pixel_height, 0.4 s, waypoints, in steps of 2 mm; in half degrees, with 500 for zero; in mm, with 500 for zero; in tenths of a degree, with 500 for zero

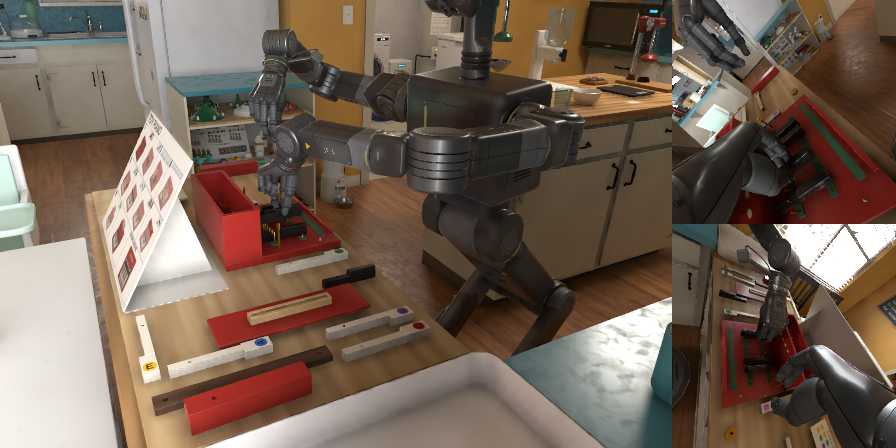R -150 344 1282, -1 100 0, -23 0 -97, 22, tips 15 29 124, 23 66 126, 6 65 126, -10 40 66, -21 39 60. L -114 465 1088, -8 100 -1, 41 3 -91, 7, tips 15 -37 124, 21 -59 126, 4 -58 125, -10 -40 66, -21 -39 59. Base. Camera 1416, 0 42 91, 100 -1 0

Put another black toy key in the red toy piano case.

R273130536500500500501t500500501r500500500l500500500 L282209472501500499493t502482493i500510496m500508497r500500500l500500500
